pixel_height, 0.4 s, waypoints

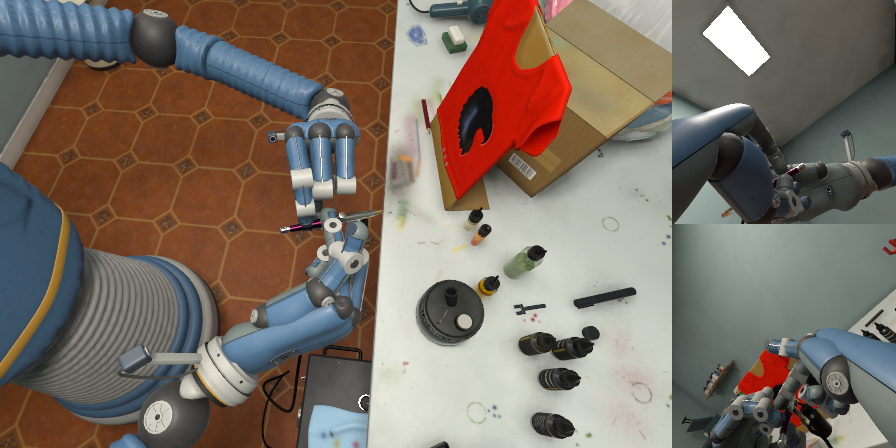R -28 477 220, 19 4 98, 98 -12 -18, 0, tips 98 133 144, 32 75 197, 10 70 120, -18 65 106. L -52 486 219, 2 17 -98, 0 99 17, 0, tips 34 -58 176, 33 -87 177, 11 -72 102, -19 -69 90. Camera 748, -3 91 42, 100 3 0

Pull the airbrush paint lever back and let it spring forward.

R359214279500500499500t449439484i493502501m500500500r500500501 L311226262500500500500t499484492i503513493m500500501r500501500
